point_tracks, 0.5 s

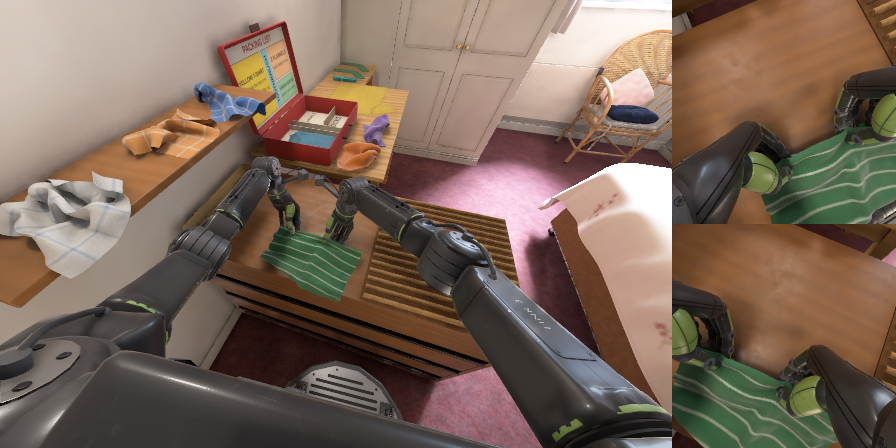R -37 55 727, -49 84 24, 24 -13 96, 0, tips 15 44 122, 21 56 125, 4 55 124, -13 63 121, -27 54 109. L -141 27 748, 9 99 7, -22 9 -97, 0, tips 15 -42 122, 20 -55 124, 4 -55 125, -12 -62 121, -28 -54 109. Base. Head 12 50. Camera 1314, 0 -64 -77
0: (342.2, 208.5, 0.699)
1: (322.8, 240.7, 0.717)
2: (324.6, 239.4, 0.737)
3: (0.015, 0.044, 0.122)
4: (0.021, 0.056, 0.125)
5: (0.004, 0.055, 0.124)
6: (-0.013, 0.063, 0.121)
7: (-0.027, 0.054, 0.109)
10: (288.8, 195.0, 0.739)
11: (291.4, 231.4, 0.738)
12: (293.8, 230.6, 0.757)
13: (0.015, -0.042, 0.122)
14: (0.020, -0.055, 0.124)
15: (0.004, -0.055, 0.125)
16: (-0.012, -0.062, 0.121)
17: (-0.028, -0.054, 0.109)
base: (0.000, 0.000, 0.000)
head: (0.208, 0.872)

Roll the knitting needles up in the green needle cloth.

0: (341.8, 208.6, 0.691)
1: (321.5, 241.9, 0.701)
2: (325.0, 239.2, 0.740)
3: (0.015, 0.029, 0.124)
4: (0.021, 0.064, 0.125)
5: (0.004, 0.063, 0.125)
6: (-0.013, 0.064, 0.121)
7: (-0.028, 0.065, 0.109)
10: (287.8, 194.9, 0.732)
11: (289.3, 232.0, 0.722)
12: (294.3, 230.4, 0.761)
13: (0.015, -0.029, 0.125)
14: (0.021, -0.065, 0.126)
15: (0.004, -0.064, 0.125)
16: (-0.012, -0.064, 0.122)
17: (-0.028, -0.066, 0.109)
head: (0.206, 0.872)
